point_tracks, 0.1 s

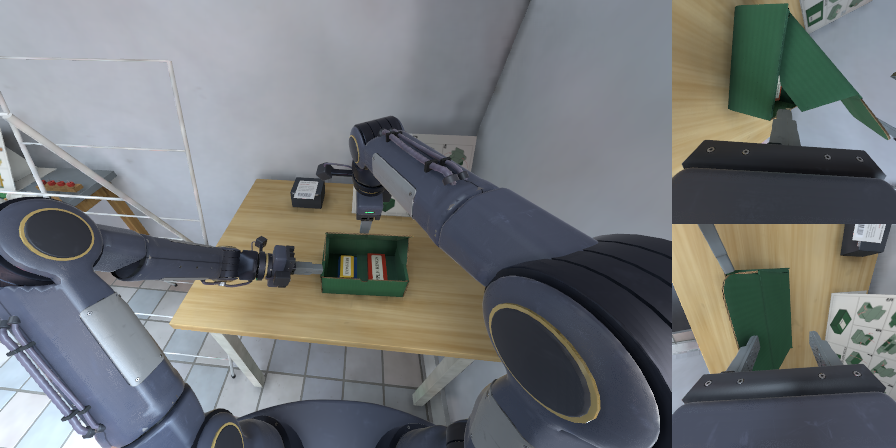R 66 -24 575, 2 45 89, 3 -89 45, 72. L -48 118 642, 92 12 37, 34 -73 -60, 0. Base. Camera 1430, 0 -73 -69
0: (368.8, 182.3, 0.468)
1: (363.6, 230.5, 0.555)
2: (362.9, 196.3, 0.596)
10: (270.0, 265.5, 0.598)
11: (317.7, 265.7, 0.636)
12: (315.5, 270.4, 0.648)
base: (0.000, 0.000, 0.000)

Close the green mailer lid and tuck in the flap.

0: (368.7, 182.4, 0.468)
1: (363.5, 230.6, 0.555)
2: (362.9, 196.3, 0.596)
10: (276.5, 266.5, 0.605)
11: (323.2, 266.7, 0.644)
12: (320.9, 271.4, 0.656)
